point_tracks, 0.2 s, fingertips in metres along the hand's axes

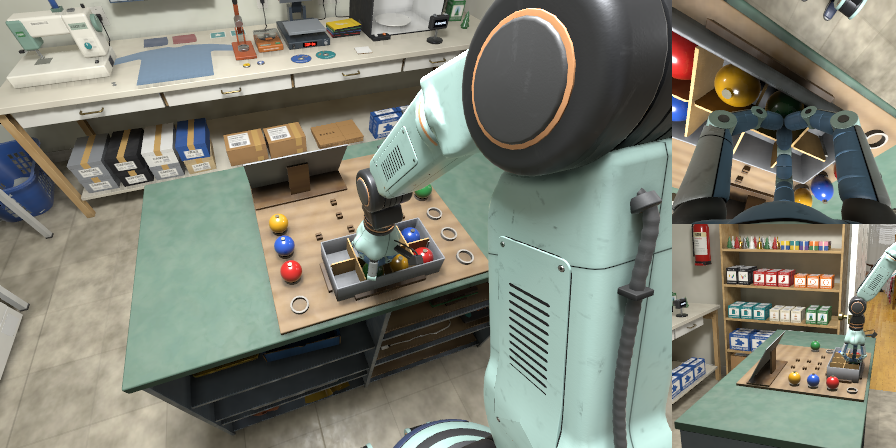R 87 95 713, 3 63 78, -95 26 -17, 4, tips 0 -10 133, 8 5 133, -9 6 133. Base. Camera 1536, 0 -65 -76
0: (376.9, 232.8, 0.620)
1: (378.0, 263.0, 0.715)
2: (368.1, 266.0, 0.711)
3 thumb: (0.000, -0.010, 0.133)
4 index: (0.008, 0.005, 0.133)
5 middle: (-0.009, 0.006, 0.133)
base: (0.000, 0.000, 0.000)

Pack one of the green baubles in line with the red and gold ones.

0: (376.9, 232.8, 0.620)
1: (379.1, 262.7, 0.716)
2: (367.1, 266.3, 0.711)
3 thumb: (0.000, -0.013, 0.133)
4 index: (0.011, 0.006, 0.133)
5 middle: (-0.012, 0.007, 0.133)
